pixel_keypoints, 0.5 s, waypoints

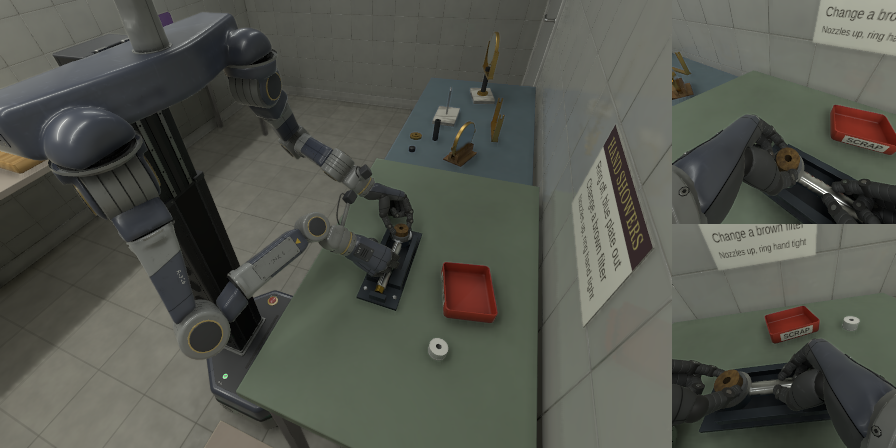R 142 79 865, 52 16 84, 72 44 -54, 1, tips 15 35 124, 16 58 126, 6 44 74, -10 40 66, -21 39 60. L 175 8 906, 31 95 11, -91 32 -25, 18, tips 15 -23 124, 16 -68 125, 7 -44 69, -10 -40 62, -21 -40 56. Base. Camera 702, -6 -72 -69

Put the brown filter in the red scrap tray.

R534540502552543500556547505t500501500i499500500m499500500l500500500 L551436492560501495568497490t502475493i503524493m500499495r500499496l500499497 B500500500
